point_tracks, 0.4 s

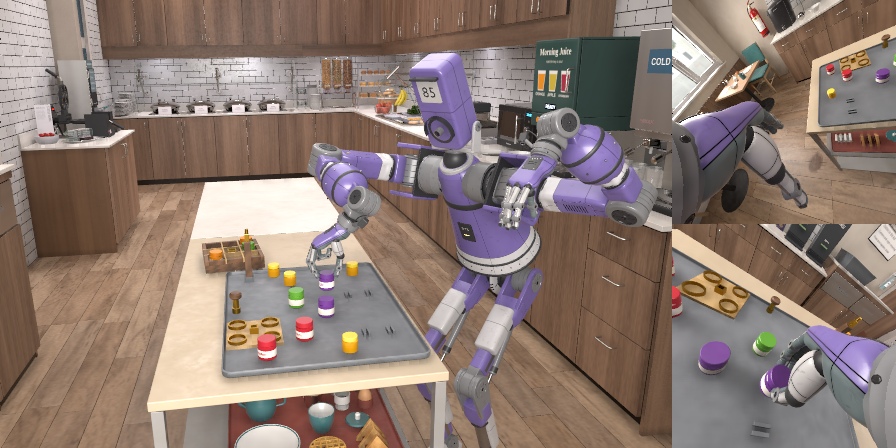R -26 132 1577, 2 96 27, -100 1 5, 34, tips 15 22 124, 24 70 125, 7 71 125, -10 40 62. L 406 -14 1271, 2 96 27, 75 -19 63, 96, tips 15 12 123, 21 -106 124, 4 -106 125, -13 -107 122. Base. Camera 632, -2 -96 -27
0: (324.4, 229.2, 1.545)
1: (335.3, 271.2, 1.576)
2: (315.8, 271.3, 1.578)
3: (0.015, 0.022, 0.124)
4: (0.024, 0.070, 0.125)
5: (0.007, 0.071, 0.125)
6: (-0.010, 0.040, 0.062)
10: (522.6, 162.7, 1.239)
11: (532.8, 211.9, 1.307)
12: (503.8, 221.4, 1.234)
13: (0.015, 0.012, 0.123)
14: (0.021, -0.106, 0.124)
15: (0.004, -0.106, 0.125)
16: (-0.013, -0.107, 0.122)
base: (0.000, 0.000, 0.000)

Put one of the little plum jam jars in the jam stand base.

0: (304.5, 215.6, 1.614)
1: (312.2, 256.4, 1.643)
2: (299.2, 255.8, 1.650)
3: (0.016, 0.042, 0.120)
4: (0.022, 0.060, 0.123)
5: (0.006, 0.060, 0.122)
6: (-0.010, 0.041, 0.058)
10: (522.6, 162.6, 1.239)
11: (532.8, 211.8, 1.308)
12: (503.8, 221.3, 1.235)
